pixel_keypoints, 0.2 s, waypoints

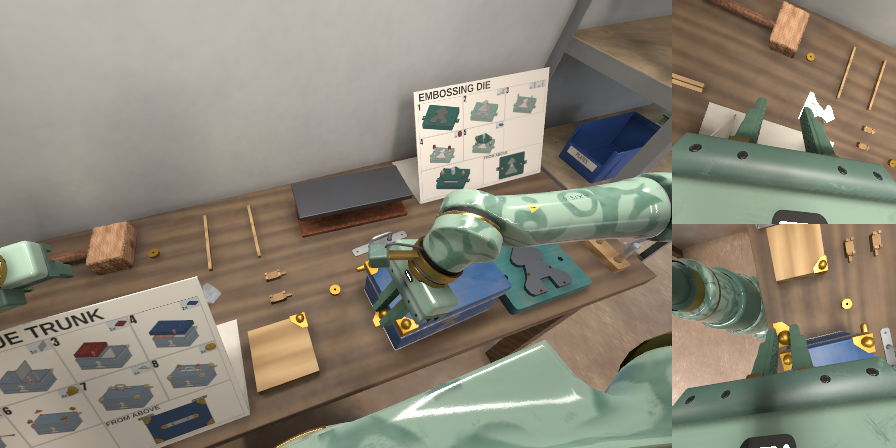R 79 142 510, -39 67 63, -34 -74 58, 16. L -446 83 484, -21 20 96, 90 -34 27, 44. Base. Camera 1502, 0 -62 -78

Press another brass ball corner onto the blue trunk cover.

R661530534612604539606589520 L145574499233567500185592500 B500501500
